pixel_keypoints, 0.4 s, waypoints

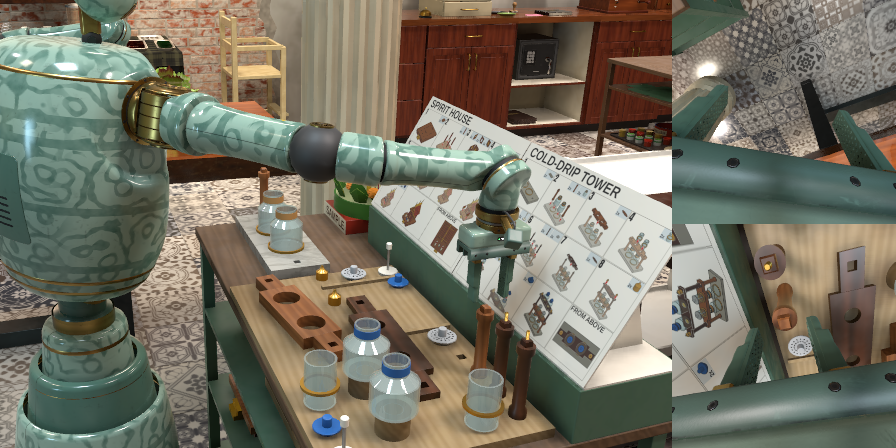R 256 113 1289, -2 92 38, -94 11 -33, 46. L -568 -292 2006, -2 93 37, -96 -13 26, 110. Base. Camera 1520, 2 -93 -37

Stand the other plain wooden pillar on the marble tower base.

R653541515663632514630641515 L280264500 B500500500
